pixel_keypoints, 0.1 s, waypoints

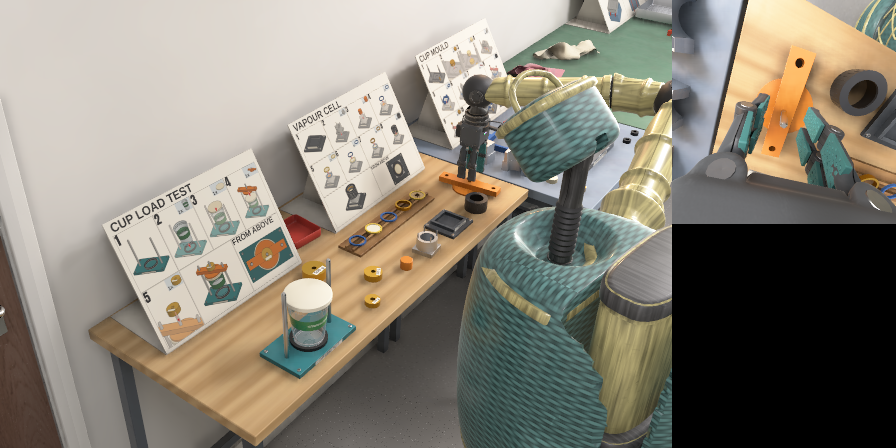R 372 -151 2178, 0 83 55, -52 47 -71, 48. Camera 1139, -1 -83 -55

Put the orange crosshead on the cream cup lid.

R635375509636426507627439510
